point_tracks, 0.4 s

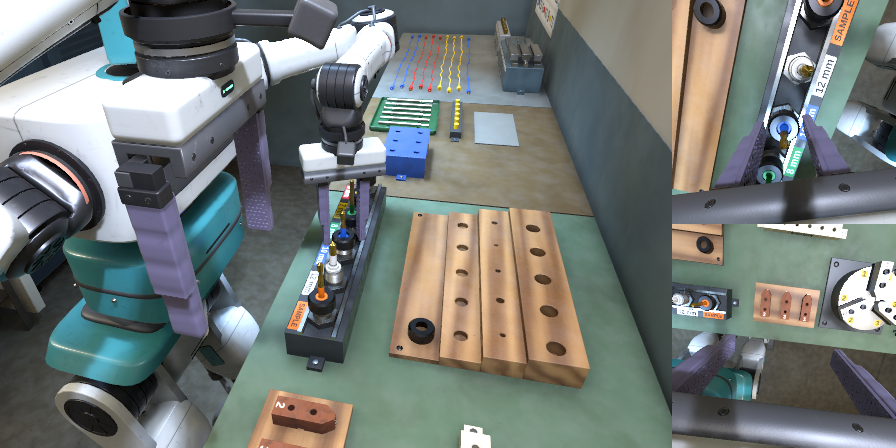R -92 32 403, 2 82 57, -25 56 -79, 128. L 13 17 814, 2 82 57, -98 13 -15, 50. Base. Camera 581, -2 -82 -57
0: (202.1, 129.1, 0.334)
1: (260.3, 213.4, 0.461)
2: (184.3, 322.9, 0.344)
10: (341.6, 171.4, 0.746)
11: (322.8, 235.5, 0.809)
12: (362.1, 230.1, 0.819)
base: (0.000, 0.000, 0.000)

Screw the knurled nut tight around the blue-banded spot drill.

10: (341.7, 171.4, 0.746)
11: (327.2, 240.9, 0.796)
12: (357.2, 224.9, 0.833)
